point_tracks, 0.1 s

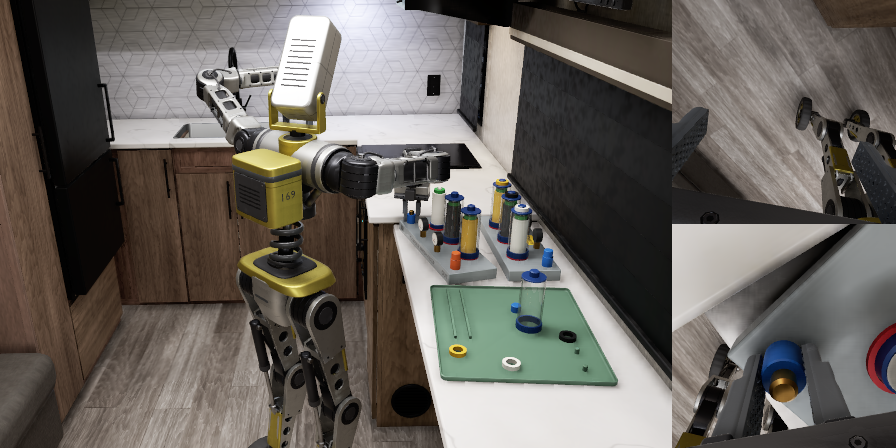R 251 -20 2167, 2 92 39, 96 9 -26, 28. L -130 -306 2240, 2 92 38, 68 27 -69, 110. Base. Camera 862, -1 -93 -38
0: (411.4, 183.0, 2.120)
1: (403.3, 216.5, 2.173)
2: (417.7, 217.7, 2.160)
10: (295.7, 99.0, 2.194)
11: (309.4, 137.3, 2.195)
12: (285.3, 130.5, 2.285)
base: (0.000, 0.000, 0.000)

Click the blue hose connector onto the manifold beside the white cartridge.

0: (411.6, 189.1, 2.129)
1: (404.6, 222.5, 2.179)
2: (416.3, 223.6, 2.169)
10: (296.5, 99.2, 2.197)
11: (310.1, 137.4, 2.198)
12: (286.0, 130.7, 2.288)
